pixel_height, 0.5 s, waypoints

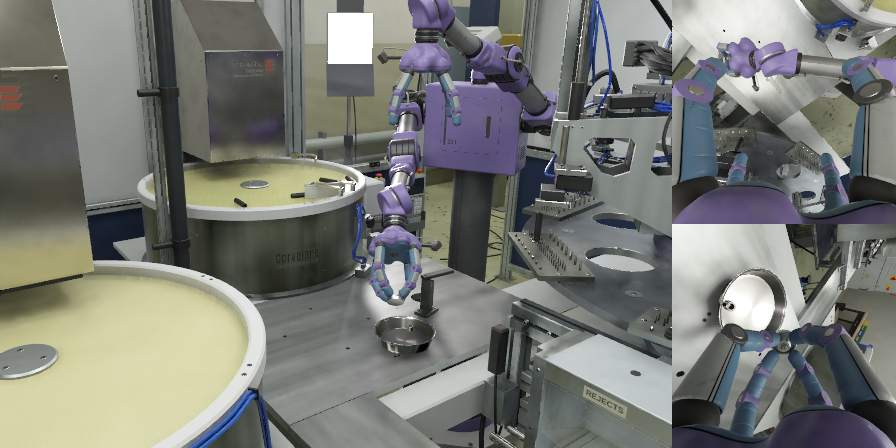R 148 607 1326, -5 66 -75, -67 -58 -46, 24, tips 0 -22 176, 24 -1 177, 1 22 176, -23 -1 176. L 228 200 1552, 0 100 0, -65 0 76, 195, tips 0 110 179, 110 0 179, 0 -110 179, -110 0 179. Camera 732, 0 31 95, 100 -1 0

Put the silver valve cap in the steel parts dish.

R395301097504501498484t500509495i483502491m500485492r516501492 L422114532
